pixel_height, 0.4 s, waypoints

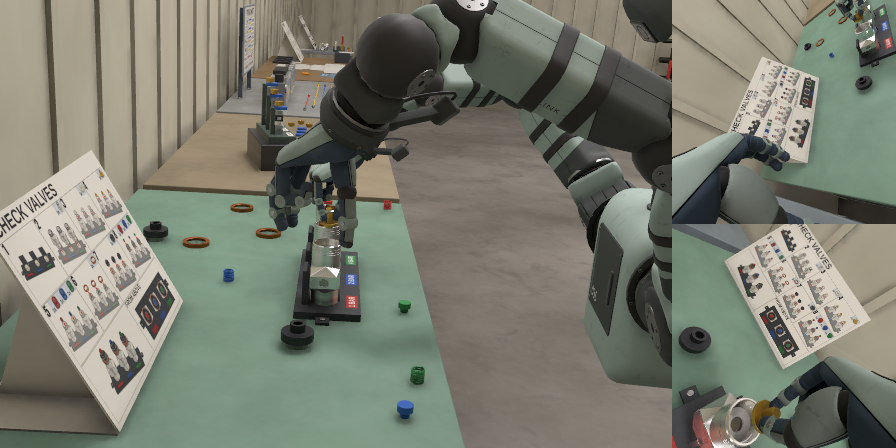R 8 375 1289, 0 100 1, -96 0 -28, 3, tips 13 27 104, 14 47 106, 6 37 56, -8 35 50. L -8 232 752, 1 100 0, 75 -1 -66, 66, tips 13 0 105, 20 -79 106, 5 -78 106, -8 -34 55. Base. Camera 547, 2 29 96, 100 -5 0

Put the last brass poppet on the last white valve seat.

R324233137500500500497t501506499i501494497m500500500r500500500 L314226315500500500499t500500500i500500500m500500500r500500500 B500500500
